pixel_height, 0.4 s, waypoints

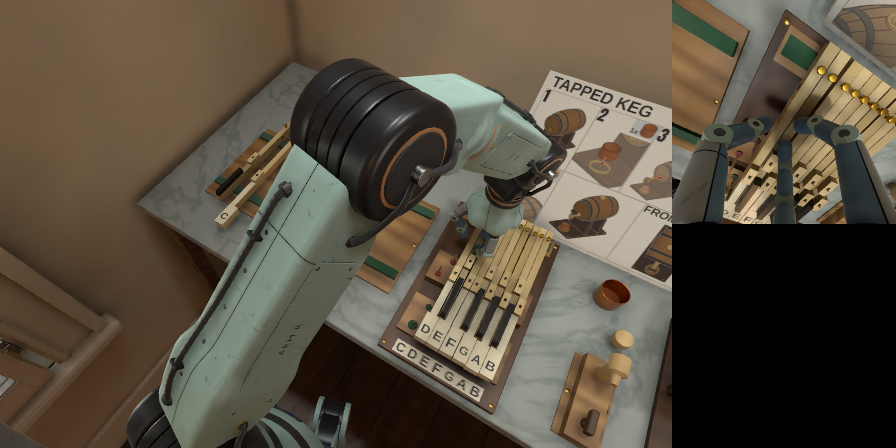R 256 685 409, -1 100 5, 85 4 -53, 26, tips 0 -23 146, 18 11 145, -16 11 145. Base. Camera 743, -2 84 55, 100 2 0

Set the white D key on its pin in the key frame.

R476237059499500501507t500500500i501500500m495501502 B500500500
